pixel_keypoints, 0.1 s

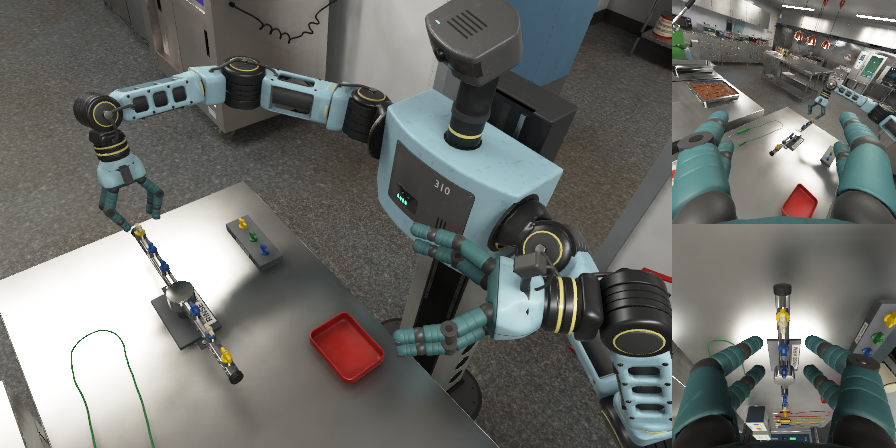R -403 -15 1031, 13 85 50, 79 -40 46, 43, tips 19 -29 131, 19 30 131, -19 30 131, -19 -30 131. L 89 73 571, -96 -8 27, 21 -83 52, 112, tips 19 66 131, 19 -66 131, -19 -66 131, -19 66 131. Base. Camera 1738, 6 -71 -70

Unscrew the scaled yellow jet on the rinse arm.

R283414509290501510316485506t500501500i500497500m500496500r500503500 L690614500585521500570677500 B500500500
